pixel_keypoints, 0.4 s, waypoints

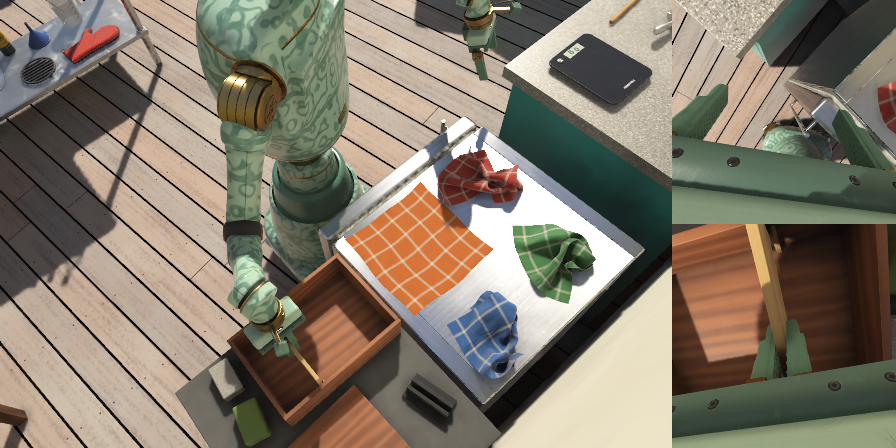R -95 262 1110, 28 63 72, -76 60 -23, 7. L 402 -435 1376, 38 53 75, -33 84 -43, 110. Base. Camera 1177, -10 -48 -87

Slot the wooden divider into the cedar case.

R435643509459679508452689509 L642198500 B500500500
